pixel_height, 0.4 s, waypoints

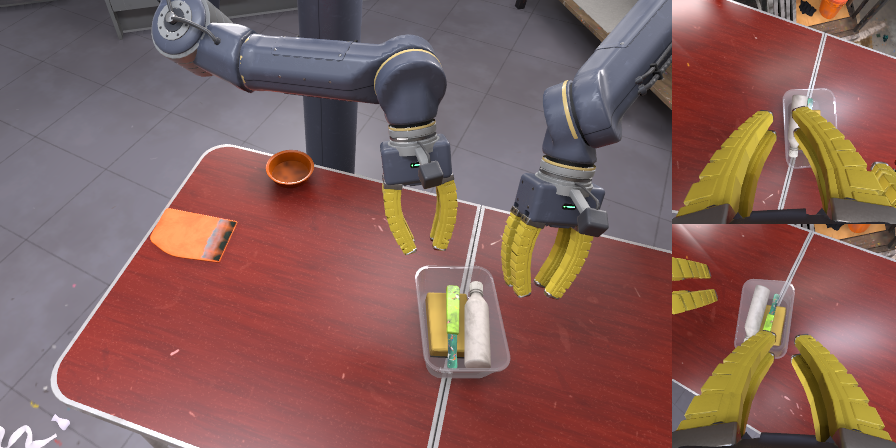R 130 602 433, 15 85 -50, -99 16 -4, 23. L 271 601 358, -12 85 -51, -99 -15 -4, 23. Camera 778, 0 79 61, 100 0 0

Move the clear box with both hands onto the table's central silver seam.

R423237185501500501499 L533282186500500500499
